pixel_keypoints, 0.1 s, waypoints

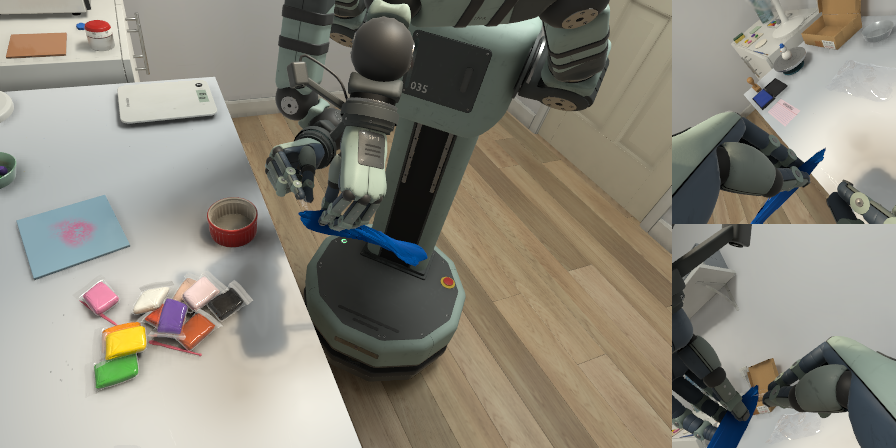R -42 -39 569, 27 74 -61, -87 -8 -48, 0, tips 12 34 106, 14 45 106, 6 38 53, -8 36 47. L -9 -6 542, -40 67 63, -22 -74 64, 0, tips 14 -29 106, 18 -38 104, 6 -39 104, -11 -39 102. Camera 623, 11 -70 -70

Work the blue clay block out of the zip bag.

R447366501473453501459450501t504533484i506469482m500500500r500500500 L538378497491485497495502497t502464483i497515492m499506496r501504498
